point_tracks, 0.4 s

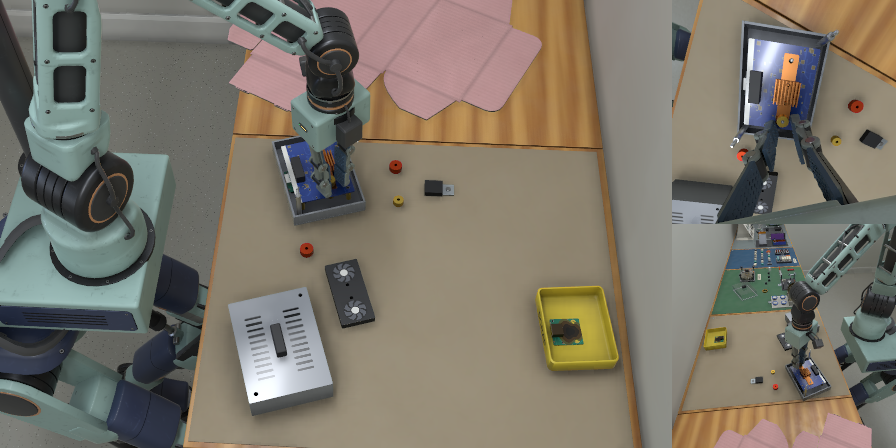R -5 -69 1400, 1 57 82, 79 -52 34, 21. Base. Camera 1176, -1 -57 -82
0: (330.4, 125.1, 1.301)
1: (321.0, 184.0, 1.393)
2: (342.7, 170.3, 1.407)
base: (0.000, 0.000, 0.000)

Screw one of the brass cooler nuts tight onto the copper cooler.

0: (332.0, 123.9, 1.303)
1: (327.0, 183.6, 1.393)
2: (339.2, 168.3, 1.410)
